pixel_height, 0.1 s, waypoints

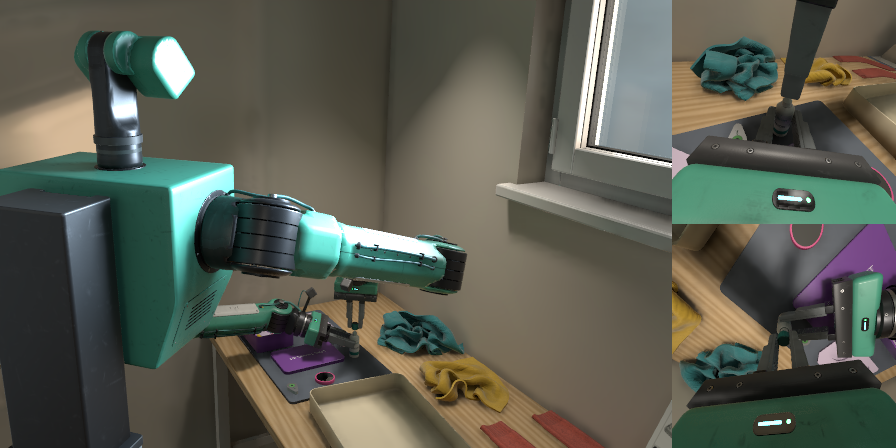R 64 706 1465, 0 100 0, -99 0 14, 17. L 54 759 1467, 95 31 -5, -5 1 -100, 25. Base. Camera 812, 1 28 96, 100 -2 0

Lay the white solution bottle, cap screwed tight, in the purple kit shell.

R354322104500500500490 L350340052500500500495 B500501500
